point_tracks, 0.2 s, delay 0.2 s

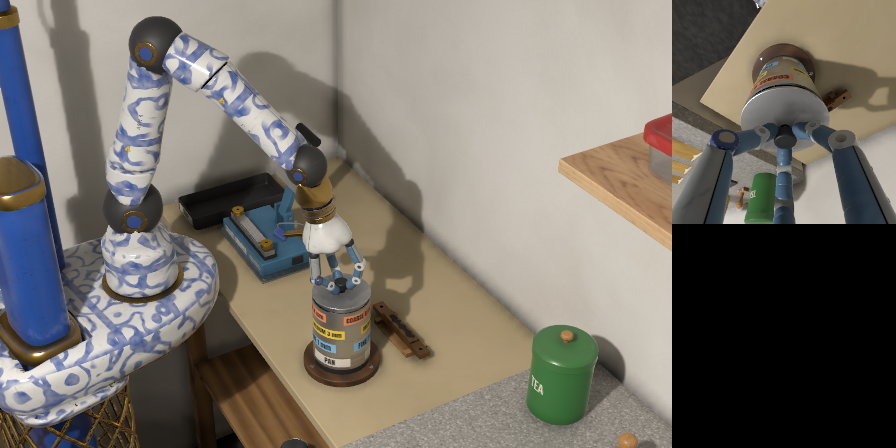R 9 109 1868, 24 83 50, 70 -51 51, 18, tips 0 -16 146, 16 10 146, -14 9 145. Base. Camera 1333, -1 -83 -56
0: (323.9, 228.3, 1.808)
1: (332.6, 287.6, 1.858)
2: (347.0, 276.5, 1.878)
3: (0.000, -0.016, 0.146)
4: (0.016, 0.010, 0.146)
5: (-0.014, 0.009, 0.145)
base: (0.000, 0.000, 0.000)

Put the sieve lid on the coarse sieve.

0: (323.6, 232.4, 1.813)
1: (335.5, 289.1, 1.868)
2: (343.7, 282.8, 1.879)
3: (0.000, -0.001, 0.139)
4: (-0.004, -0.002, 0.135)
5: (0.004, 0.000, 0.135)
